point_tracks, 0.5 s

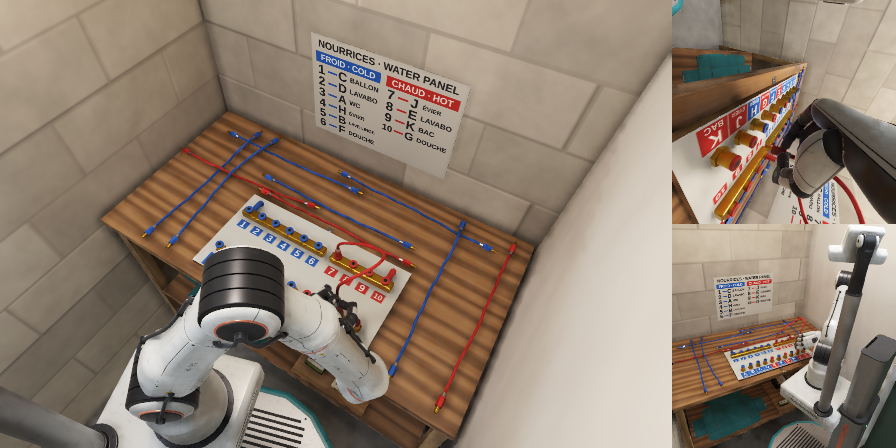R 5 192 1117, 31 -39 87, -95 -20 25, 1, tips 24 50 155, 25 81 158, 10 64 89, -14 60 80, -31 59 72. Base. Camera 1124, 0 -59 -80
0: (320.9, 325.7, 1.013)
1: (340.8, 299.0, 1.114)
2: (333.0, 297.0, 1.120)
3: (0.024, 0.050, 0.155)
4: (0.025, 0.081, 0.158)
5: (0.010, 0.064, 0.089)
6: (-0.014, 0.060, 0.080)
7: (-0.031, 0.059, 0.072)
base: (0.000, 0.000, 0.000)

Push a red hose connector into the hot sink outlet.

0: (323.6, 331.8, 1.029)
1: (341.8, 304.6, 1.131)
2: (334.5, 302.5, 1.135)
3: (0.027, 0.073, 0.142)
4: (0.031, 0.058, 0.143)
6: (-0.015, 0.060, 0.080)
